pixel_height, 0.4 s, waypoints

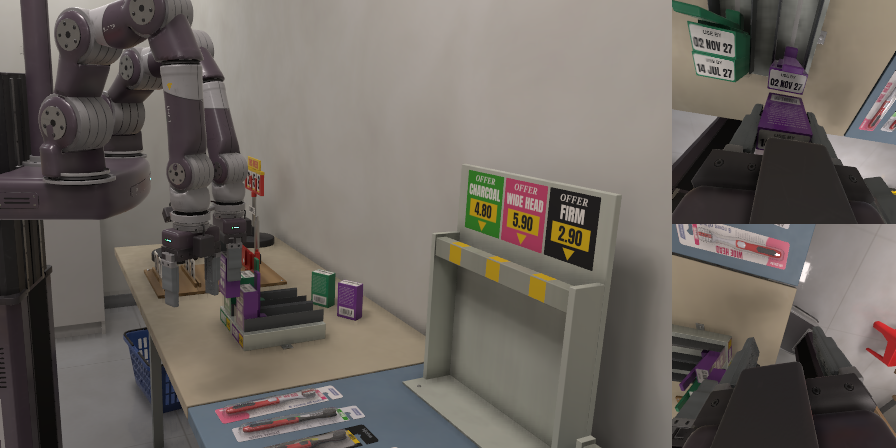R -251 374 1082, 0 100 1, -65 0 -76, 79. L -221 397 1304, 0 100 0, 43 0 -90, 59. Base. Camera 570, 1 21 98, 100 -3 0

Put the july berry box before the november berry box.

R191292197500499500500 L230271170500499499498 B500500500
